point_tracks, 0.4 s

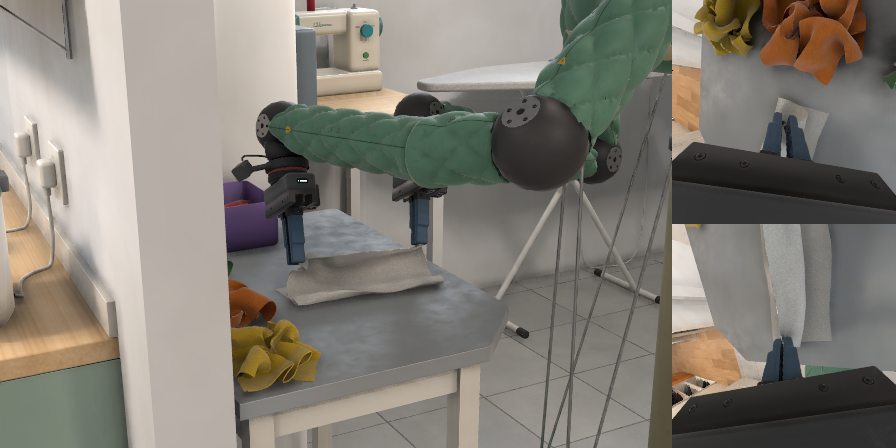R 137 22 1586, -2 97 -25, -40 22 89, 2. L -63 50 1506, 10 98 -19, -40 22 89, 8. Base. Camera 560, -2 -96 -30
0: (418.4, 166.9, 1.617)
1: (421.5, 235.1, 1.576)
2: (415.1, 237.9, 1.596)
10: (287.5, 180.8, 1.529)
11: (291.5, 257.0, 1.518)
12: (298.1, 253.6, 1.493)
base: (0.000, 0.000, 0.000)

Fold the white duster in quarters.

0: (426.0, 170.7, 1.596)
1: (429.3, 240.0, 1.556)
2: (423.3, 242.6, 1.574)
10: (291.9, 184.8, 1.508)
11: (296.4, 262.1, 1.497)
12: (302.8, 258.8, 1.473)
